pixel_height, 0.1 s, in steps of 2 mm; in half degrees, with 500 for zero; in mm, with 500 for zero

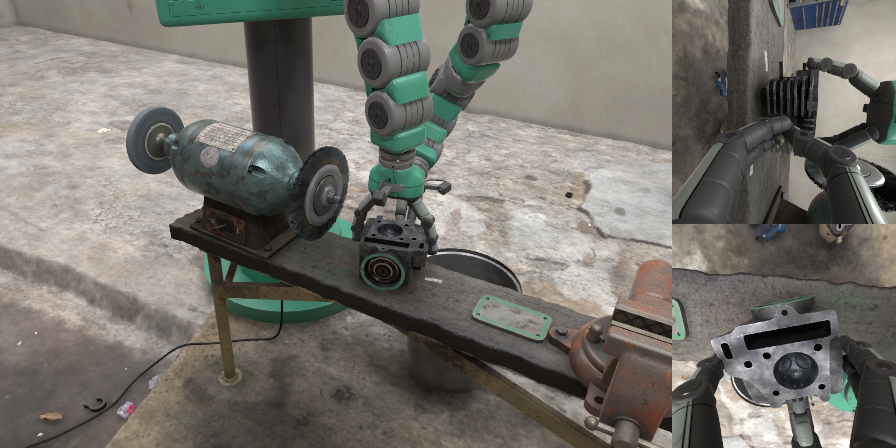R 102 548 824, 2 100 -1, -91 2 40, 121, tips 0 -71 146, 12 66 147, -12 69 147. L 123 575 913, -26 25 -93, -15 -96 -22, 0, tips 0 7 144, 12 -1 143, -12 -11 146. Camera 1059, 0 53 85, 100 0 0

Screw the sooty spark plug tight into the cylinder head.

R393236256500500499485t500528505i500478503m500478504 L399222242489511458501t500485492i500507497m500514493
